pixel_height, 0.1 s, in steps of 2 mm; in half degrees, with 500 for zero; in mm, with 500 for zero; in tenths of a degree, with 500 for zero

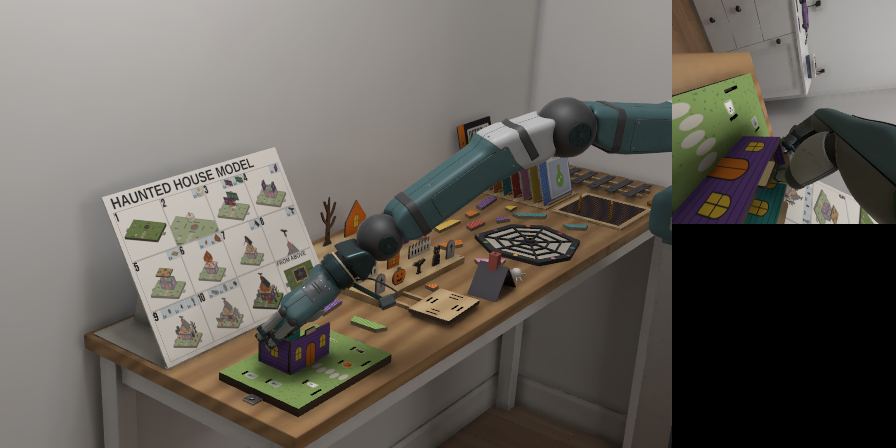R -72 754 1481, -52 80 30, -58 -7 -81, 15, tips 15 32 125, 21 62 126, 4 61 125. Base. Camera 1620, 1 35 94, 100 -3 0

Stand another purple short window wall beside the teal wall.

R275326443500500500501t500500500i500500500m500501500 B500500500
